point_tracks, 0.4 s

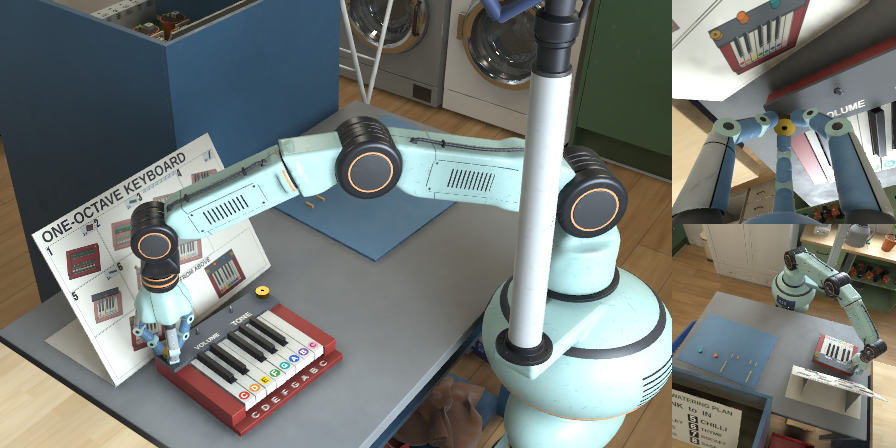R -287 215 1529, -2 81 59, 99 9 -10, 18, tips 0 -16 146, 16 8 147, -16 9 147. Base. Camera 1140, 1 -81 -59
0: (161.4, 294.9, 1.458)
1: (157.4, 346.7, 1.530)
2: (179.1, 349.1, 1.527)
3: (0.000, -0.016, 0.146)
4: (0.016, 0.008, 0.147)
5: (-0.016, 0.009, 0.147)
base: (0.000, 0.000, 0.000)

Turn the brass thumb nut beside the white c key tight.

0: (161.7, 295.5, 1.457)
1: (165.7, 344.0, 1.536)
2: (170.7, 352.6, 1.520)
3: (0.000, -0.001, 0.138)
4: (-0.007, -0.002, 0.133)
5: (0.007, -0.004, 0.133)
